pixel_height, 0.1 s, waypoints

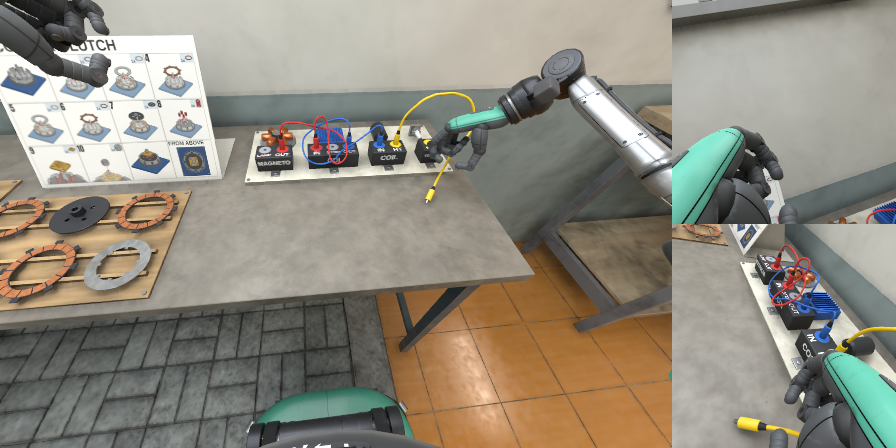R 251 326 434, -16 95 -27, -82 2 57, 14, tips 17 26 107, 18 67 108, 7 43 74, -10 40 66, -22 39 60. L -275 97 353, 45 66 60, 10 63 -77, 14, tips 17 -26 106, 17 -67 108, 7 -43 74, -10 -40 66, -21 -39 59. Base. Head -6 42. Camera 407, 1 77 63, 100 -2 0

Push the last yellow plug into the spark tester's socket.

R447176058491496509501t500499500i500500500m500500500r500500499l500500500 L111050310501500501501t500500500i500499500m500500500r500500500l500500500 B500500500 E502499
